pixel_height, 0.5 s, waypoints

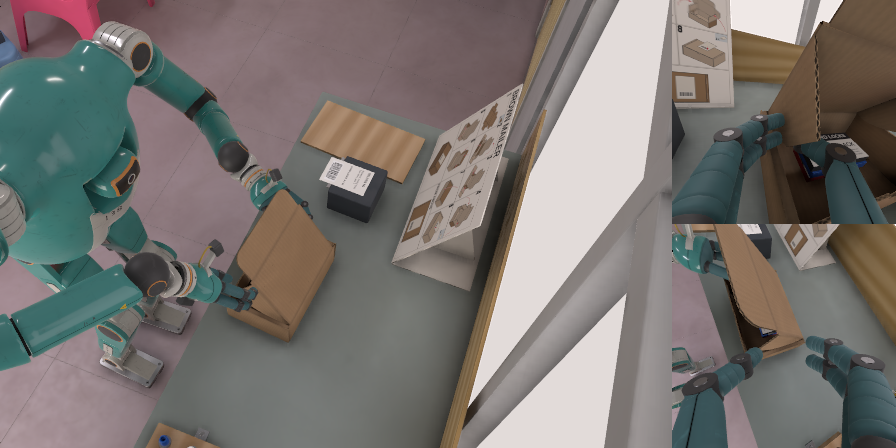R -122 1137 568, 53 79 31, 71 -22 -66, 47, tips 0 -32 145, 12 32 147, -12 32 147. L -2 1262 781, 70 19 -69, -67 -15 -73, 0, tips 0 8 146, 12 -7 146, -12 -8 146. Base. Camera 1358, 5 84 53, 100 -6 0

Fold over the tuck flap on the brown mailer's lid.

R273241267451482526499t500500500i500501500m500500500 L301229092501500501500t500486493i500510497m500510496 B500500500
